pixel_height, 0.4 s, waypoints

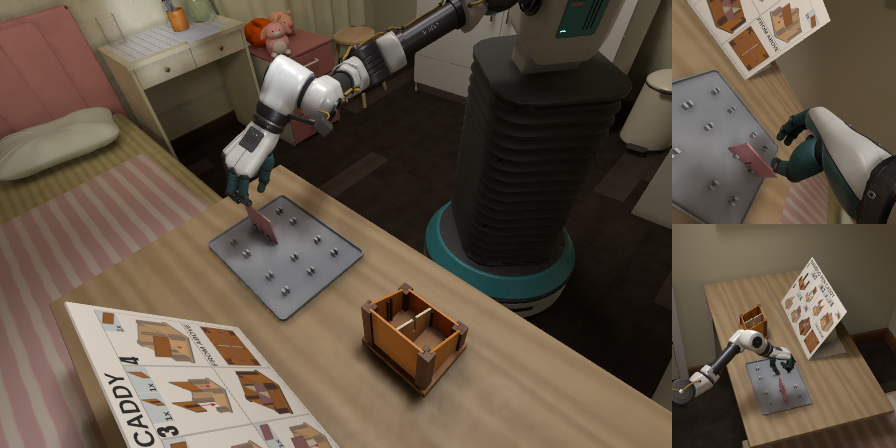R -218 459 560, -26 96 12, -59 -6 -80, 27, tips 15 25 124, 24 68 125, 6 68 125, -10 40 66, -22 39 59. Base. Camera 601, -8 71 70, 99 11 0

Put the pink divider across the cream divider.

R241190120500519489500t500500500i500500501m500500500r500500500l500500500
